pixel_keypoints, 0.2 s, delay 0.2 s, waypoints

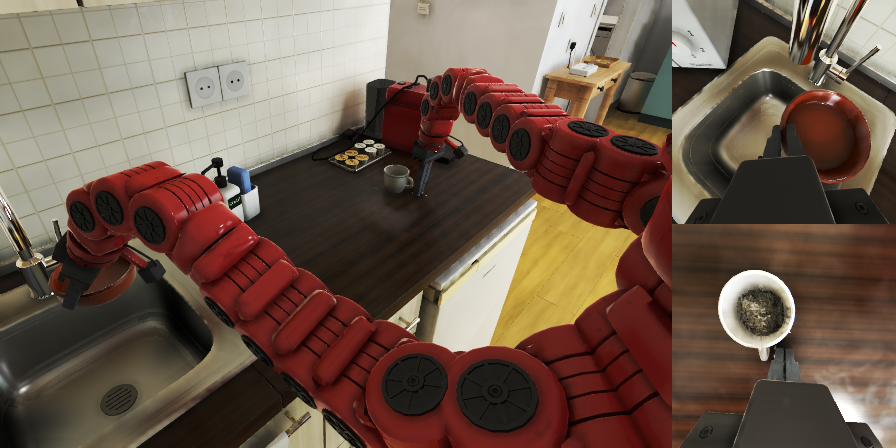R 224 -94 1091, -9 76 64, 74 -38 56, 1. L -407 114 626, -57 59 57, 6 -67 74, 7. Camera 1459, 1 -82 -57

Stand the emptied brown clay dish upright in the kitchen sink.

R595391496581452494588446498 L256544499242599495235614504
